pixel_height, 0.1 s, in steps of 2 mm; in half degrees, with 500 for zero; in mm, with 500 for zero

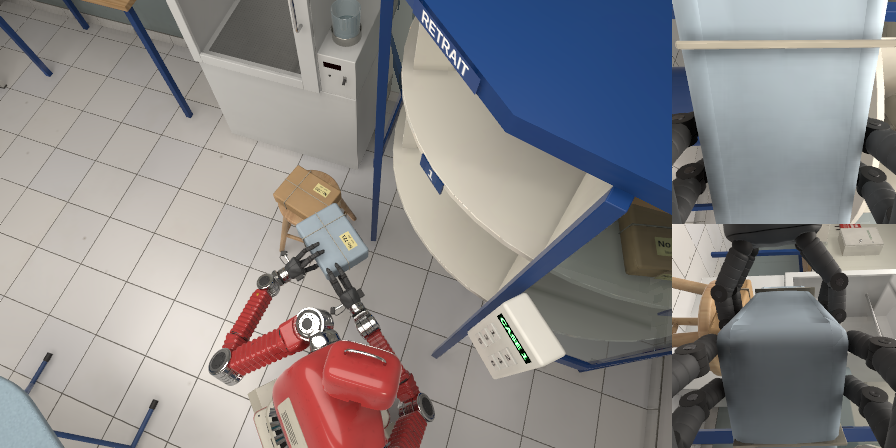R -99 1579 492, -52 1 86, 0 -100 1, 83, tips 18 -51 147, 18 49 147, -18 49 147, -18 -51 146. L -151 1580 577, 85 -7 53, -5 -100 -6, 84, tips 18 48 147, 18 -52 146, -18 -51 146, -18 49 146. Camera 2206, -5 91 40, 100 6 0

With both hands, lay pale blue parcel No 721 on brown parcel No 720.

R328274299500489500485t500529496i500457490m500457491r500545492 L313254300500491499485t500474497i500547491m500545491r500458491
